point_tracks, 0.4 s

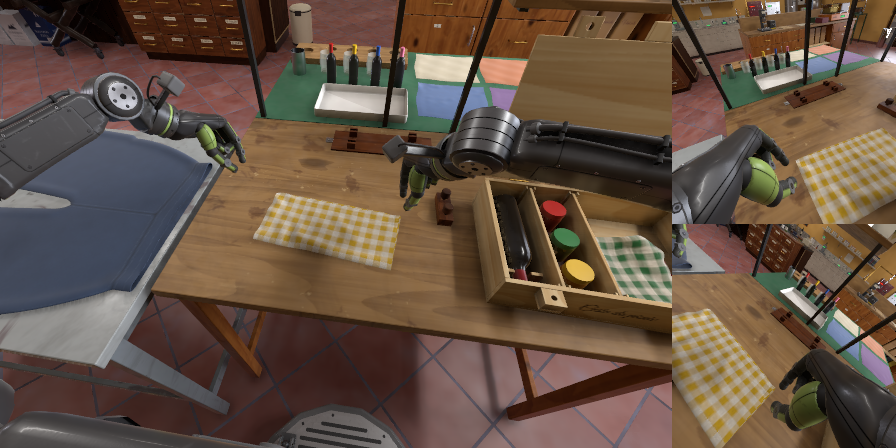R 135 -50 565, -10 65 75, -9 -76 65, 9, tips 15 30 125, 15 64 125, 7 43 74, -10 40 66, -22 39 59. L -209 -131 616, 46 70 54, -27 69 -67, 8, tips 15 -30 124, 16 -63 125, 6 -43 74, -10 -40 66, -21 -39 60. Base. Head 8 50. Camera 533, 0 -64 -77
0: (425.5, 143.7, 0.475)
1: (407.0, 202.2, 0.556)
2: (403.4, 191.7, 0.575)
3: (0.015, 0.030, 0.125)
4: (0.015, 0.064, 0.125)
5: (0.007, 0.043, 0.074)
6: (-0.010, 0.040, 0.066)
7: (-0.022, 0.039, 0.059)
10: (194.2, 108.8, 0.551)
11: (232.1, 164.6, 0.607)
12: (238.7, 157.2, 0.625)
13: (0.015, -0.030, 0.124)
14: (0.016, -0.063, 0.125)
15: (0.006, -0.043, 0.074)
16: (-0.010, -0.040, 0.066)
17: (-0.021, -0.039, 0.060)
base: (0.000, 0.000, 0.000)
head: (0.141, 0.873)

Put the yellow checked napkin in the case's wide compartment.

0: (411.9, 143.1, 0.480)
1: (401.1, 209.1, 0.548)
2: (388.3, 184.2, 0.592)
3: (0.015, 0.001, 0.125)
4: (0.015, 0.092, 0.126)
5: (0.007, 0.044, 0.074)
10: (194.2, 108.8, 0.551)
11: (232.1, 164.6, 0.607)
12: (238.7, 157.3, 0.625)
14: (0.015, -0.063, 0.125)
head: (0.142, 0.873)
